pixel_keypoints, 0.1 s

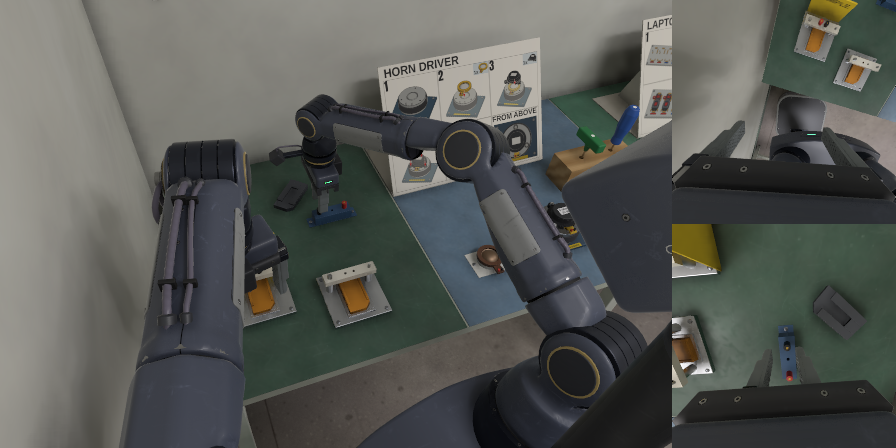R -35 -52 1139, -1 67 75, -34 -71 62, 32. L -126 101 664, -1 66 75, 86 -38 35, 110. Camera 1693, 1 -66 -75

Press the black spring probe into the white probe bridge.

R481402504486475505478451504 L388528500447584500354649500
